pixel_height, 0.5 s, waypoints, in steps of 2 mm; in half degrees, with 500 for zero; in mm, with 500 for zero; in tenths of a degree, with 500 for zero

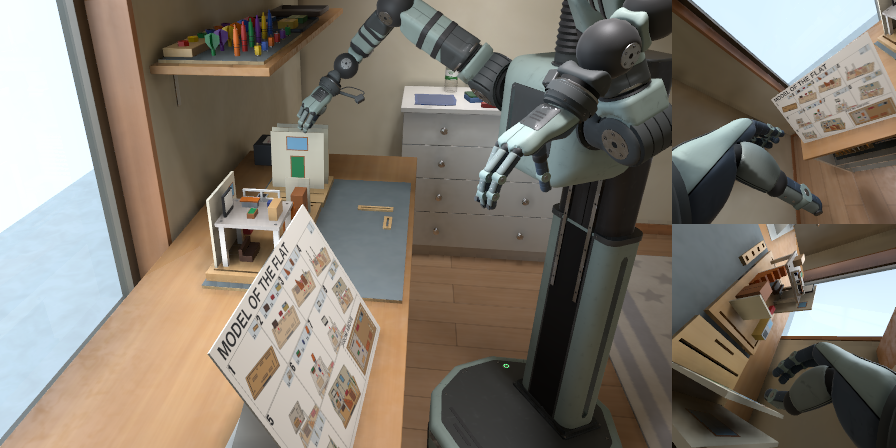R -89 476 1541, -41 87 27, -52 2 -86, 16, tips 13 25 104, 20 54 106, 6 54 105, -8 34 55. L 232 298 670, 0 100 0, 94 0 34, 81, tips 13 10 103, 18 -89 104, 3 -89 105, -11 -90 102. Base. Camera 1458, -1 46 89, 100 1 0

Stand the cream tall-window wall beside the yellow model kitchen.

R303122487491458512499t500500500i500500500m500500500r500500499 L514189580500500500500 B500500500
